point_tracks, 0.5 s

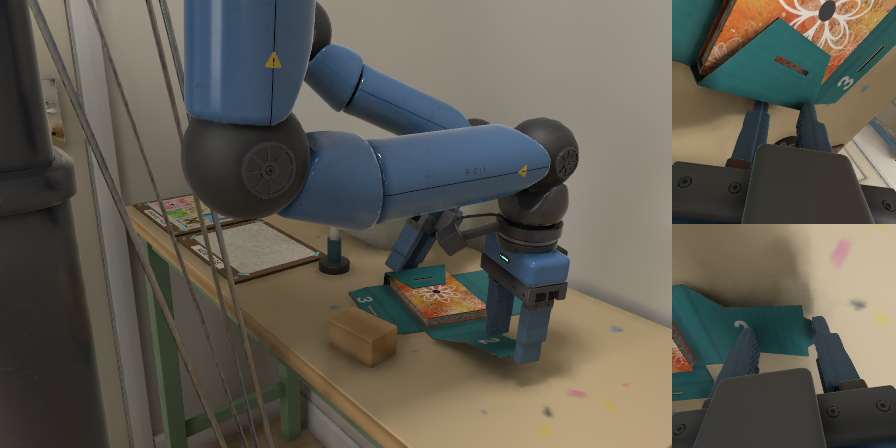R 209 134 684, -1 93 38, 30 36 -88, 51. L 106 66 932, -49 86 13, -60 -22 -77, 28. Base. Camera 410, 0 -94 -34
0: (524.9, 244.0, 0.639)
1: (495.0, 321.2, 0.715)
2: (529.2, 353.3, 0.653)
10: (439.0, 199.2, 0.916)
11: (392.9, 261.2, 0.913)
12: (408.1, 266.2, 0.950)
base: (0.000, 0.000, 0.000)

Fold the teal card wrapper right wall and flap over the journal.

0: (510.7, 184.9, 0.656)
1: (482.6, 266.1, 0.733)
2: (514.4, 292.4, 0.671)
10: (437.8, 203.3, 0.918)
11: (392.7, 265.7, 0.918)
12: (407.5, 269.8, 0.953)
